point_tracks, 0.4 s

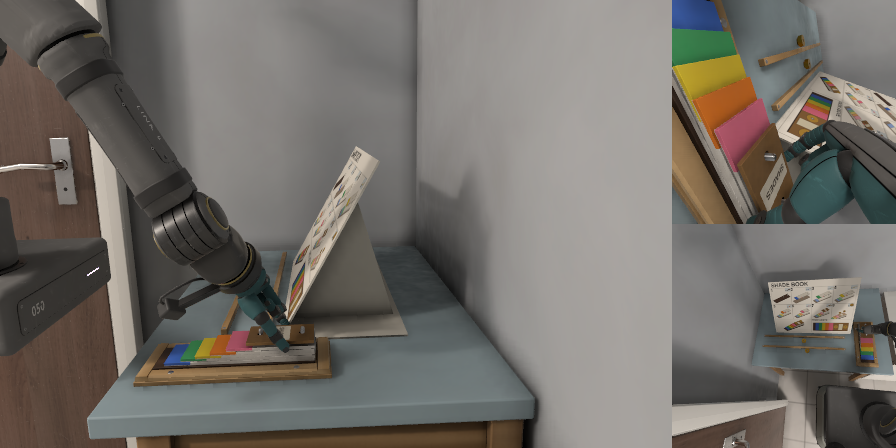R -71 146 676, 53 82 19, -5 -19 98, 42, tips 12 2 105, 13 75 105, 6 37 54. Base. Camera 1101, -3 -98 -20
0: (231.4, 259.0, 0.653)
1: (281.1, 340.7, 0.646)
2: (283.3, 322.1, 0.706)
3: (0.012, 0.002, 0.105)
4: (0.013, 0.075, 0.105)
5: (0.006, 0.037, 0.054)
base: (0.000, 0.000, 0.000)

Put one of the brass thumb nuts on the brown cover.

0: (230.5, 254.0, 0.652)
1: (280.2, 336.1, 0.644)
2: (282.6, 317.4, 0.706)
3: (0.013, 0.001, 0.105)
4: (0.013, 0.078, 0.105)
5: (0.006, 0.036, 0.061)
